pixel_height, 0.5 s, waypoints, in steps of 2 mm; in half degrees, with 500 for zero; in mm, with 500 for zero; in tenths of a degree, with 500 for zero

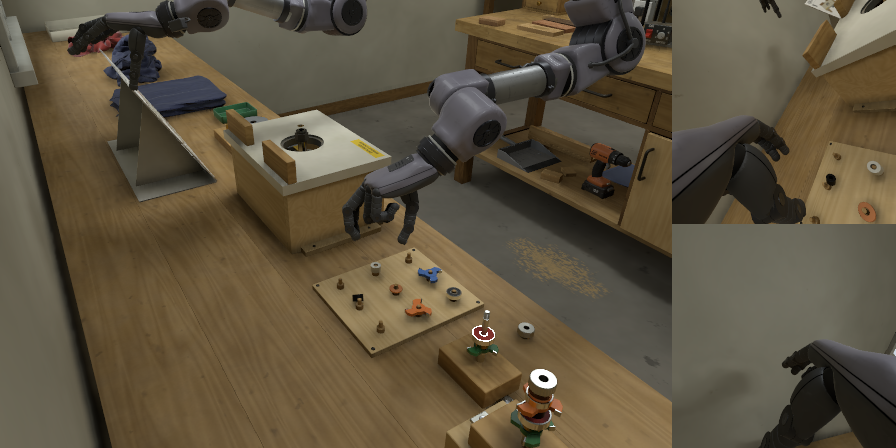R -436 274 1009, -57 80 -18, -82 -56 11, 96, tips 15 -12 123, 26 105 124, 5 106 125, -16 106 122, -40 102 103. L 57 468 718, -16 97 -21, 99 16 -3, 59, tips 15 -10 124, 24 -84 126, 5 -84 125, -11 -40 66, -27 -38 59. Base. Camera 1463, -1 53 85, 100 3 0

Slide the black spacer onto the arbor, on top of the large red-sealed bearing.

R104065595 L356266455474495480481t501490500i499512500m500510500r500500500l500500500 B500500500
